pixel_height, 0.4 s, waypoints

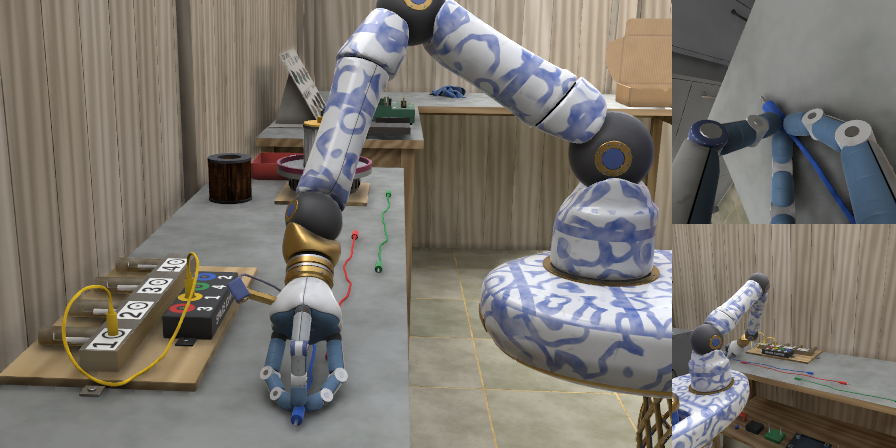R -39 428 839, -4 63 -78, 4 78 62, 5, tips 0 -12 145, 9 3 143, -10 4 143. Base. Camera 441, 0 26 97, 100 0 0

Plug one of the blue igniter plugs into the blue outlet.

R299393021500500500495t500503499i496499499m504499499 B500500500
